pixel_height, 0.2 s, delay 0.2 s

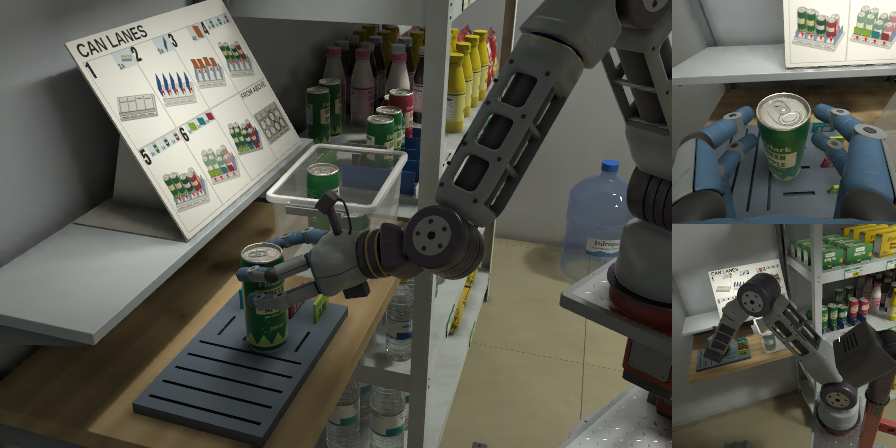R -97 466 816, -87 34 35, 38 0 93, 66, tips 18 -41 146, 18 41 147, -18 41 146, -18 -41 146. Base. Camera 600, 0 44 90, 100 1 0

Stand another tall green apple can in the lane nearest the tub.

R266270133500500500488t500507500i500494500m500494500r500506500 B500500500
